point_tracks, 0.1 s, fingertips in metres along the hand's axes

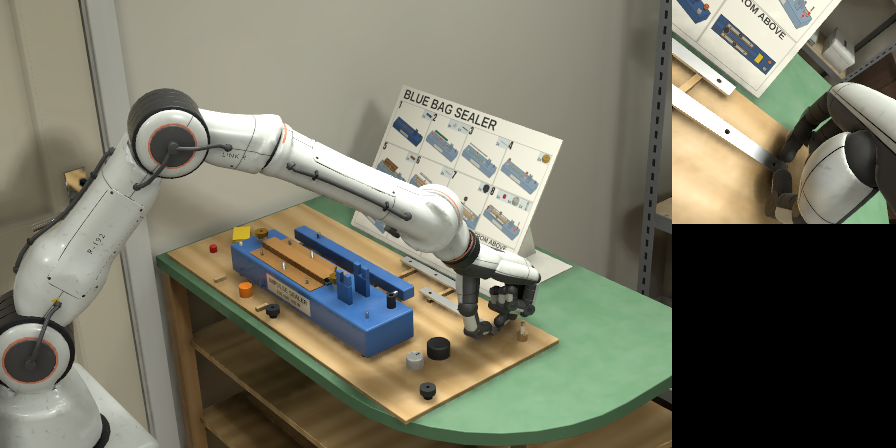R 264 179 1756, 12 92 39, 80 -32 51, 3, tips 24 49 154, 26 82 157, 9 64 89, -15 61 79, -31 60 72. Base. Camera 960, -5 -90 -44
0: (489.8, 265.7, 1.710)
1: (489.2, 333.5, 1.750)
2: (499.3, 328.3, 1.762)
3 thumb: (0.024, 0.049, 0.154)
4 index: (0.026, 0.082, 0.157)
5 middle: (0.009, 0.064, 0.089)
6 ring: (-0.015, 0.061, 0.079)
7 little: (-0.031, 0.060, 0.072)
base: (0.000, 0.000, 0.000)

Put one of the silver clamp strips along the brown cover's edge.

0: (489.8, 265.6, 1.710)
1: (487.9, 334.1, 1.749)
2: (500.6, 327.6, 1.764)
3 thumb: (0.024, 0.044, 0.155)
4 index: (0.025, 0.088, 0.157)
5 middle: (0.009, 0.063, 0.092)
6 ring: (-0.015, 0.060, 0.081)
7 little: (-0.031, 0.059, 0.074)
